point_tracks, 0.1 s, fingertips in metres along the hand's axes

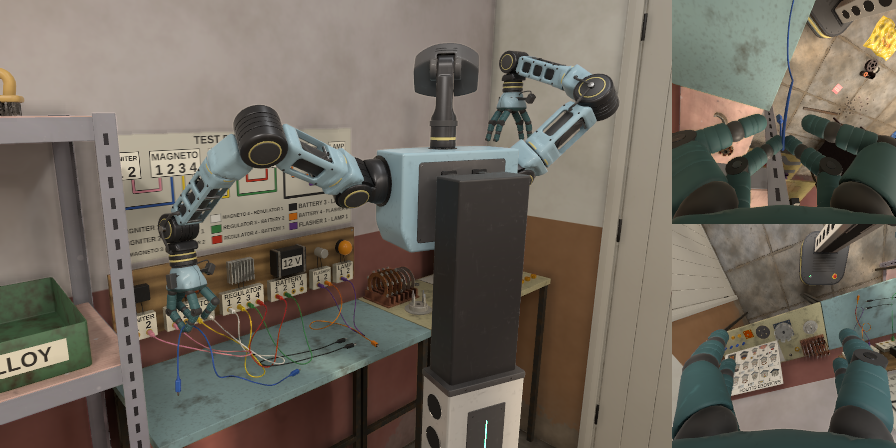R 541 -272 1506, 1 98 22, -93 9 -37, 112, tips 19 -66 131, 19 66 131, -19 66 131, -19 -66 131. L -322 225 1079, 11 99 6, 87 -7 -48, 29, tips 19 23 109, 19 -23 109, -19 -6 128, -19 6 128. Base. Camera 692, -1 -98 -22
0: (511.1, 95.9, 1.480)
1: (524.8, 135.2, 1.530)
2: (491.3, 136.2, 1.482)
3 thumb: (0.019, -0.066, 0.131)
4 index: (0.019, 0.066, 0.131)
5 middle: (-0.019, 0.066, 0.131)
6 ring: (-0.019, -0.066, 0.131)
10: (183.8, 270.8, 1.072)
11: (199.1, 324.0, 1.067)
12: (182.9, 323.4, 1.091)
13 thumb: (0.019, 0.023, 0.109)
14 index: (0.019, -0.023, 0.109)
15 middle: (-0.019, -0.006, 0.128)
16 ring: (-0.019, 0.006, 0.128)
base: (0.000, 0.000, 0.000)

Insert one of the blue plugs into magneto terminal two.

0: (510.9, 95.9, 1.480)
1: (524.7, 135.2, 1.530)
2: (491.2, 136.2, 1.482)
10: (184.3, 275.4, 1.103)
11: (196.7, 327.9, 1.098)
12: (181.8, 326.0, 1.125)
14 index: (0.019, -0.024, 0.109)
15 middle: (-0.019, 0.002, 0.124)
16 ring: (-0.019, -0.002, 0.124)
